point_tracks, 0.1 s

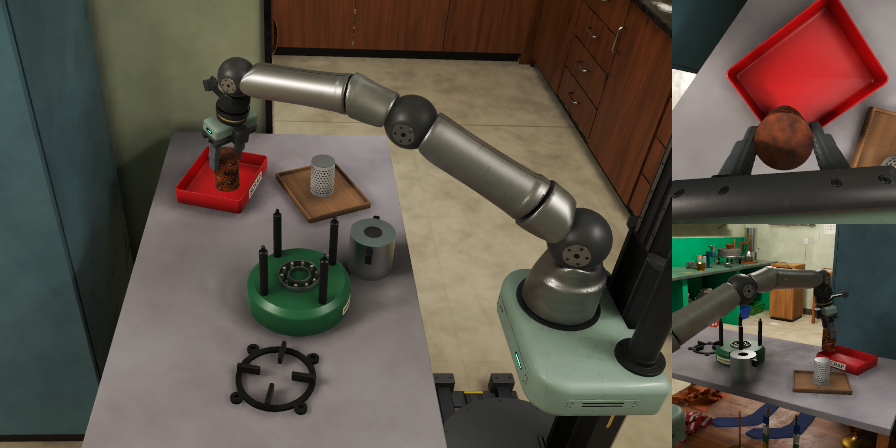R -244 -144 1521, -22 66 72, 70 -41 58, 54. Base. Camera 1753, 5 -79 -61
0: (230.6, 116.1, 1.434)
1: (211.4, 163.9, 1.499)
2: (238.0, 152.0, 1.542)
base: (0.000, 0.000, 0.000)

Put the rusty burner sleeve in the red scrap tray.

0: (230.5, 116.2, 1.433)
1: (213.7, 162.9, 1.502)
2: (235.6, 153.1, 1.537)
base: (0.000, -0.024, 0.000)
